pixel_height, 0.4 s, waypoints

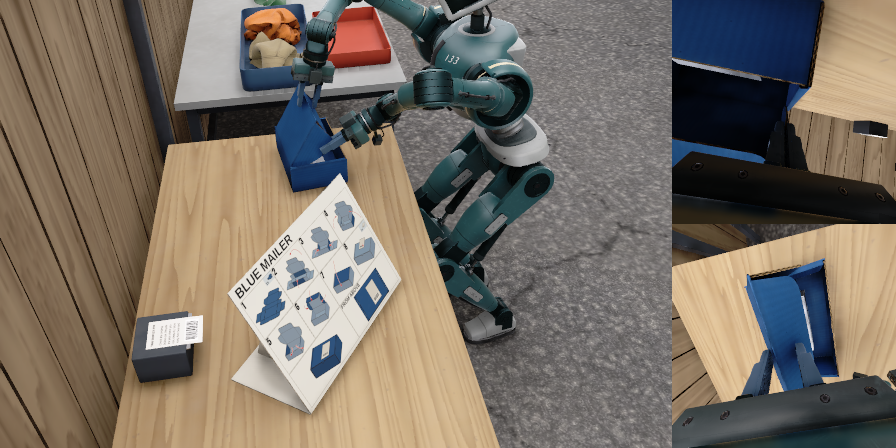R -130 889 1691, -24 97 -6, 95 25 20, 32. L -84 964 1564, -87 46 -19, 21 -2 -98, 2. Base. Camera 1086, -3 62 79, 100 5 0

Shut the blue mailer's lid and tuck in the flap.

R303106185496500521478 L324147122501501500498 B500500500
